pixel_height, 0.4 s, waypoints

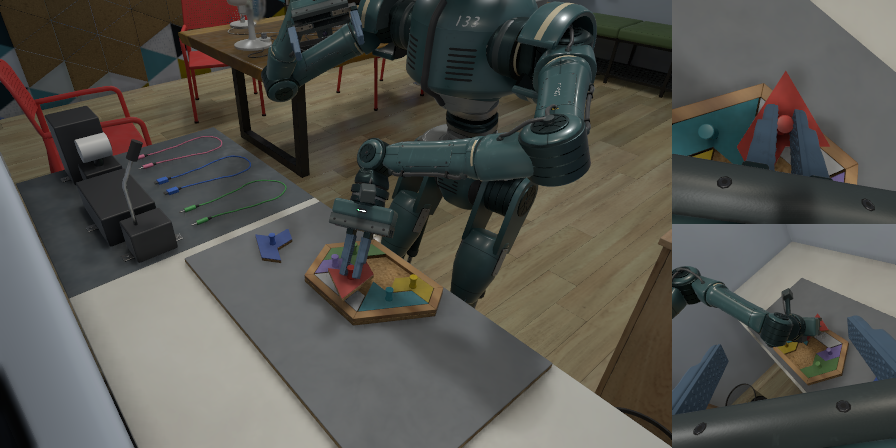R -18 244 945, 18 41 -89, -97 20 -10, 110. L 18 563 661, -25 76 -59, -92 -1 38, 13. Base. Camera 653, -1 57 82, 100 2 0

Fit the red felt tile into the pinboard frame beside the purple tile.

R328043409 L360253091500466499487 B500500500
